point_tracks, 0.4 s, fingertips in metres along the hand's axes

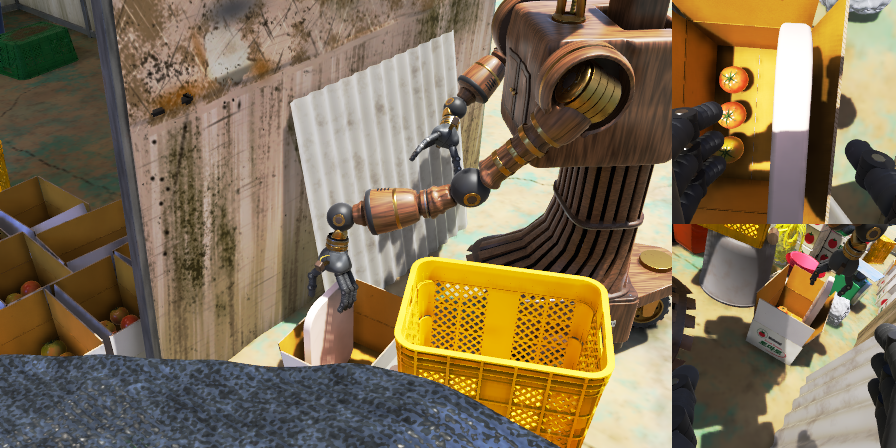R 314 -189 2194, -33 81 -48, -90 -42 -9, 126, tips 0 -75 145, 23 74 147, 0 74 147, -23 74 147. L -19 202 1916, -14 95 29, -83 -27 49, 92, tips 0 56 145, 23 -53 147, 0 -53 147, -23 -53 147. Camera 1539, -2 -83 -55
0: (445.4, 133.4, 2.252)
1: (456.4, 172.3, 2.201)
2: (414.8, 152.2, 2.188)
3 thumb: (0.000, -0.075, 0.145)
4 index: (0.023, 0.074, 0.147)
5 middle: (0.000, 0.074, 0.147)
6 ring: (-0.023, 0.074, 0.147)
10: (334.1, 256.1, 1.881)
11: (311.3, 290.6, 1.943)
12: (345.1, 303.9, 1.889)
13 thumb: (0.000, 0.056, 0.145)
14 index: (0.023, -0.053, 0.147)
15 middle: (0.000, -0.053, 0.147)
16 ring: (-0.023, -0.053, 0.147)

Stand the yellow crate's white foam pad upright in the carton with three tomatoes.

10: (334.3, 239.9, 1.820)
11: (311.0, 276.2, 1.882)
12: (345.4, 289.3, 1.828)
13 thumb: (0.000, 0.055, 0.145)
